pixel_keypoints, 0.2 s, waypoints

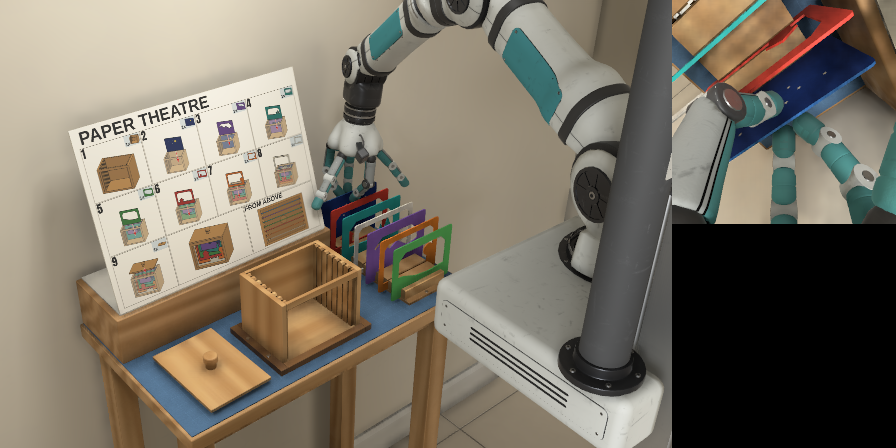R 25 -61 1705, -12 89 44, -65 -41 64, 14, tips 0 -15 147, 113 -36 129, 9 12 147, -9 12 147, -113 -36 129. Base. Camera 1757, 1 -85 -52

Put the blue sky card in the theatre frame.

R520365500516456501507448499t500505500i501500499m498497500r503496500l499500499 B500500500
